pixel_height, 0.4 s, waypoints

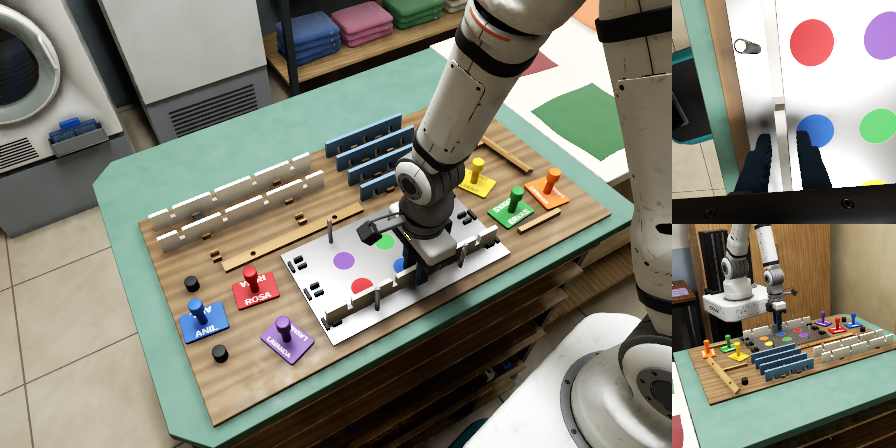R 98 673 457, 0 100 0, -48 0 88, 22. Base. Camera 719, -4 77 64, 100 5 0

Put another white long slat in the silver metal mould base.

R411249097500500500506 B500500500
